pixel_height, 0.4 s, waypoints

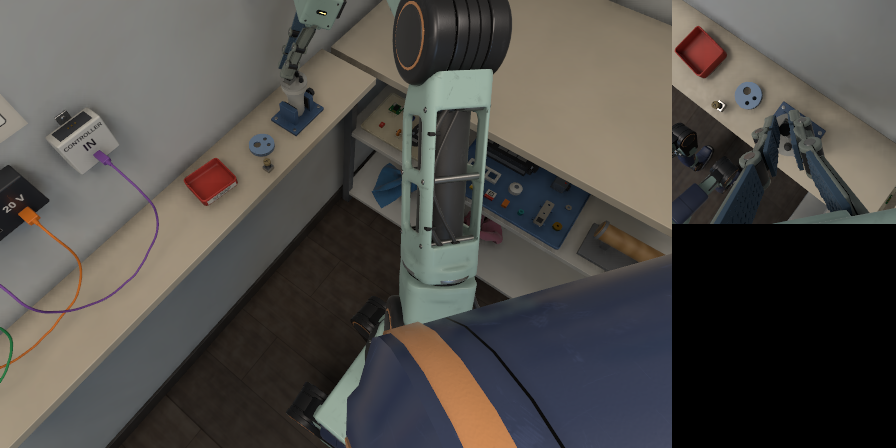R -96 609 673, -41 91 -9, -21 0 98, 13. Base. Camera 756, 0 89 46, 100 0 0

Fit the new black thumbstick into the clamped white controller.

R287066141500500500487 B500500500
